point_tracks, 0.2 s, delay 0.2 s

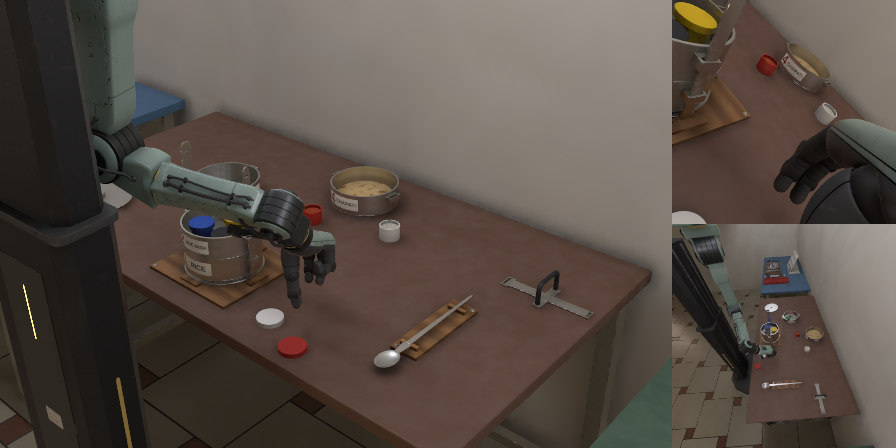R -59 121 1679, 3 87 50, 38 -47 80, 64, tips 19 15 149, 31 97 150, 8 97 150, -13 49 80. Base. Camera 999, -2 -87 -49
0: (301.4, 232.4, 1.619)
1: (295.6, 297.6, 1.645)
2: (313.3, 274.7, 1.712)
3: (0.019, 0.015, 0.149)
4: (0.031, 0.097, 0.150)
5: (0.008, 0.097, 0.150)
6: (-0.013, 0.049, 0.080)
base: (0.000, 0.000, 0.000)

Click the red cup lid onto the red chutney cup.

0: (288.6, 262.3, 1.549)
1: (283.4, 330.7, 1.572)
2: (298.9, 305.5, 1.642)
3: (0.019, 0.014, 0.149)
5: (0.008, 0.098, 0.150)
